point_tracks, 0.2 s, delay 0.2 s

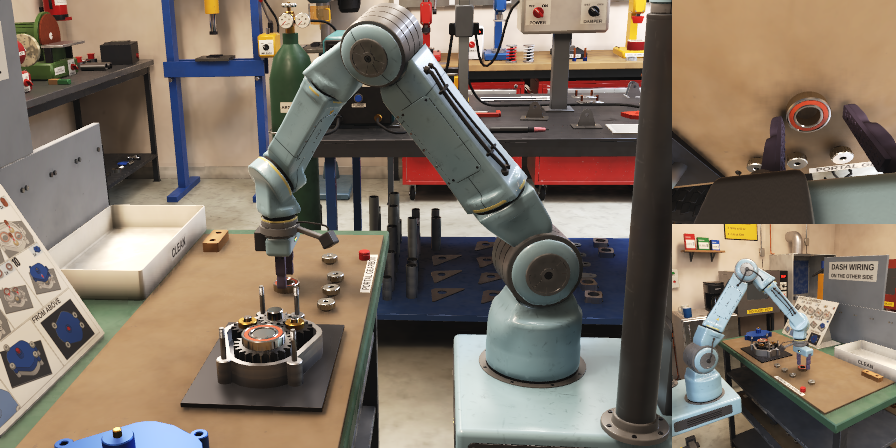R -95 100 1458, 3 95 30, 13 -30 94, 59. Base. Camera 563, -3 -95 -30
0: (278.2, 214.6, 1.421)
1: (277.1, 287.6, 1.421)
2: (285.3, 271.3, 1.495)
base: (0.000, 0.000, 0.000)

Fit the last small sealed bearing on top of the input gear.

0: (279.4, 221.3, 1.427)
1: (278.3, 294.0, 1.427)
2: (286.5, 277.4, 1.501)
